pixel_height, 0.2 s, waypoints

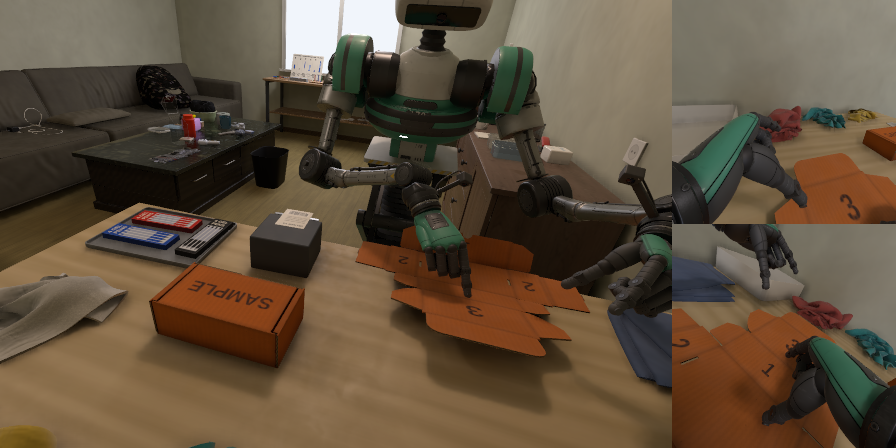R 261 382 534, 28 94 -21, 11 -24 -96, 63, tips 15 -7 124, 15 100 125, 6 44 74, -10 40 66, -21 39 60. L 372 272 366, -77 63 -10, 19 37 91, 71, tips 15 12 123, 15 -105 123, 6 -44 74, -10 -40 66, -21 -39 60. Base. Camera 412, 4 46 88, 100 -8 0

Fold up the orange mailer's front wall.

R452270046497499499483t500512500i500489500m500500501r500499501l499500501 L592299136500500500499t500500500i500501500m500500501r500500500l500500500 B500500500
